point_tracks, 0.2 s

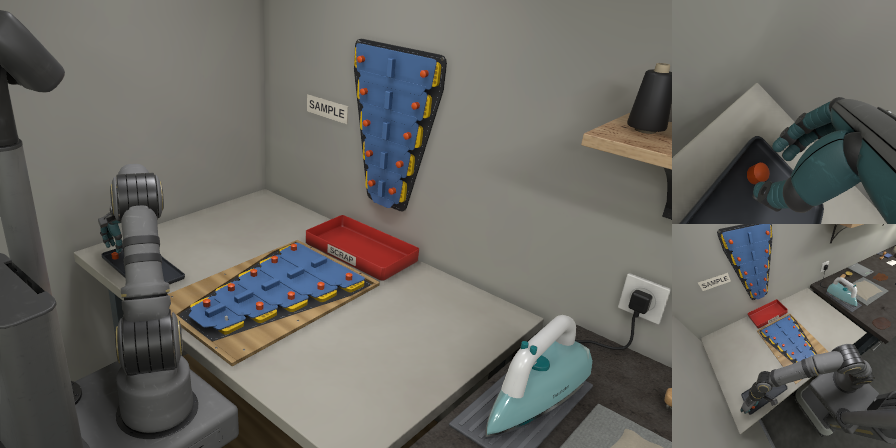R -566 56 1574, -4 90 44, -72 -34 61, 32, tips 12 17 105, 17 61 106, 4 62 105. Base. Camera 809, 4 -90 -44
0: (107.3, 202.2, 1.521)
1: (117.9, 248.8, 1.558)
2: (107.9, 241.6, 1.589)
3: (0.012, 0.017, 0.105)
4: (0.017, 0.061, 0.106)
5: (0.004, 0.062, 0.105)
base: (0.000, 0.000, 0.000)

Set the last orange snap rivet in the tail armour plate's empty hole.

0: (107.8, 205.5, 1.525)
1: (118.1, 251.6, 1.563)
2: (108.8, 244.9, 1.592)
3: (0.013, 0.020, 0.105)
4: (0.017, 0.057, 0.106)
5: (0.004, 0.060, 0.105)
